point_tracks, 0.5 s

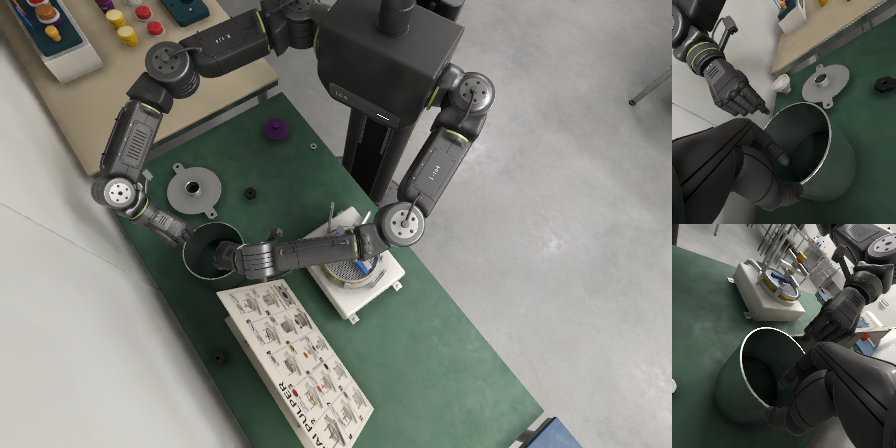R -385 24 954, -8 36 93, 92 39 -7, 14, tips 12 21 104, 13 57 106, 5 37 62, -8 34 56, -18 33 50. L -247 87 942, -7 36 93, 92 39 -8, 13, tips 12 -21 104, 12 -58 105, 6 -36 62, -8 -34 55, -18 -33 50. Base. Camera 1844, 7 -36 -93
0: (165.8, 214.3, 0.843)
1: (175.8, 229.8, 0.956)
2: (187.7, 235.1, 0.953)
3: (0.012, 0.021, 0.104)
4: (0.013, 0.057, 0.106)
5: (0.005, 0.037, 0.062)
6: (-0.008, 0.034, 0.056)
7: (-0.018, 0.033, 0.050)
10: (225.7, 242.9, 0.831)
11: (241.4, 260.8, 0.941)
12: (229.3, 255.5, 0.944)
13: (0.012, -0.021, 0.104)
14: (0.012, -0.058, 0.105)
15: (0.006, -0.036, 0.062)
16: (-0.008, -0.034, 0.055)
17: (-0.018, -0.033, 0.050)
base: (0.000, 0.000, 0.000)

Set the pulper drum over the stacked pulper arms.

0: (171.1, 219.9, 0.871)
1: (180.1, 234.3, 0.984)
2: (191.8, 239.5, 0.981)
3: (0.013, 0.021, 0.104)
4: (0.013, 0.058, 0.106)
6: (-0.009, 0.033, 0.056)
10: (230.7, 247.0, 0.861)
11: (245.4, 263.9, 0.971)
12: (233.6, 258.7, 0.974)
13: (0.013, -0.021, 0.104)
15: (0.005, -0.036, 0.062)
